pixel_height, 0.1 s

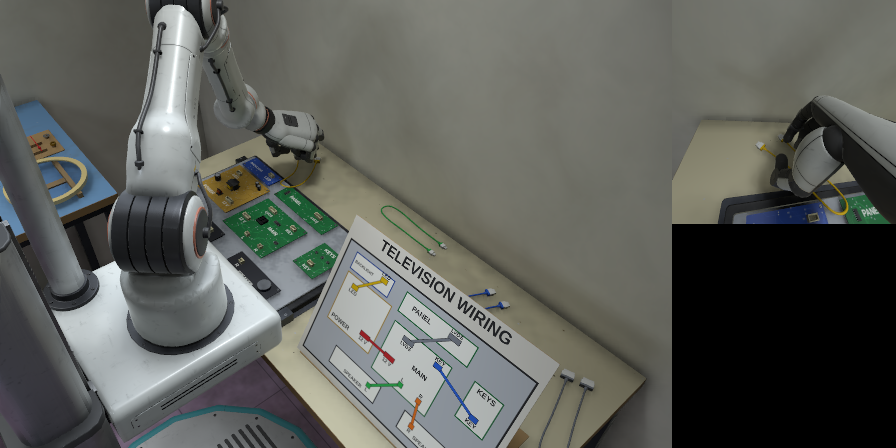R -105 919 1300, -4 93 35, 97 -5 24, 13, tips 24 42 155, 25 91 157, 9 62 105, -14 57 93, -30 56 84. Base. Camera 967, 0 67 74, 100 0 0

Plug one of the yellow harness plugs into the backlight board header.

R298150027514510507501t500499500i500499500m500500500r500500500l501500500 B500500500
